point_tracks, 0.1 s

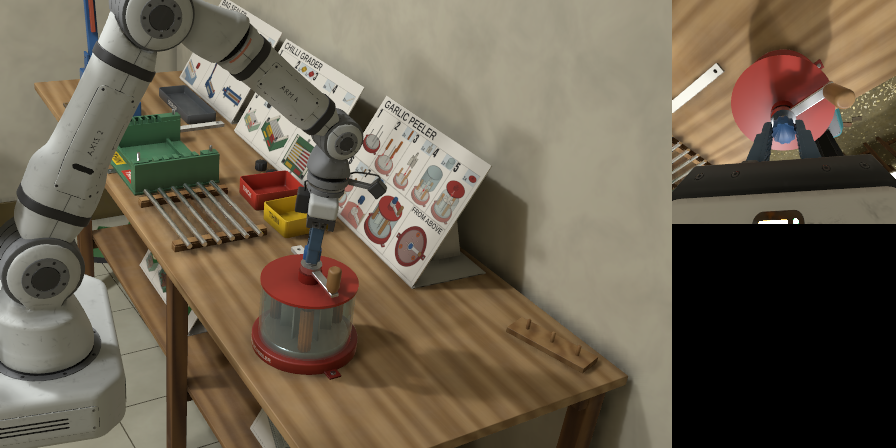R -41 47 1481, -19 87 46, 0 47 -88, 30. Camera 933, 9 -88 -47
0: (324.3, 189.3, 1.426)
1: (312.2, 242.9, 1.503)
2: (311.4, 257.2, 1.459)

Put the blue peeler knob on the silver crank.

0: (318.1, 190.0, 1.427)
1: (311.6, 248.5, 1.492)
2: (311.3, 254.2, 1.474)
